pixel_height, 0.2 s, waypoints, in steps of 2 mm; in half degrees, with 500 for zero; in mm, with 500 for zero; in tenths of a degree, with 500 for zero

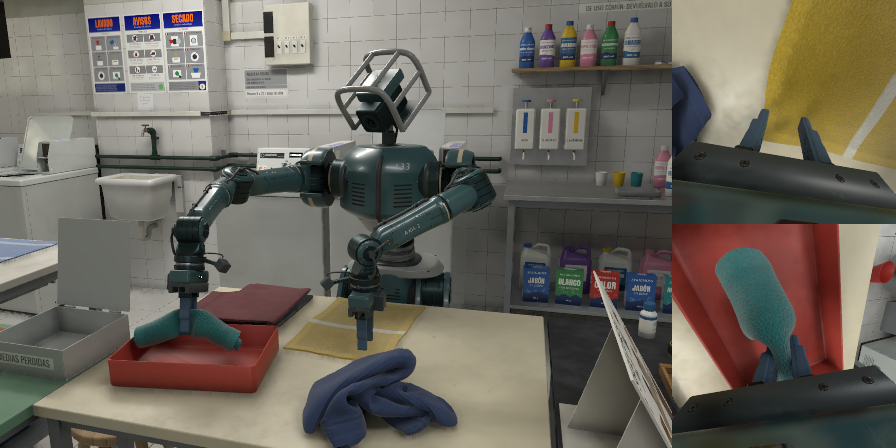R -330 486 1198, -4 96 -29, -15 -29 -94, 17. L 56 539 1230, 0 100 0, 30 0 95, 42. Base. Camera 1397, 0 22 98, 100 2 0

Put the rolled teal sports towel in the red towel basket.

R187333447499500500492 L364339429 B500500500
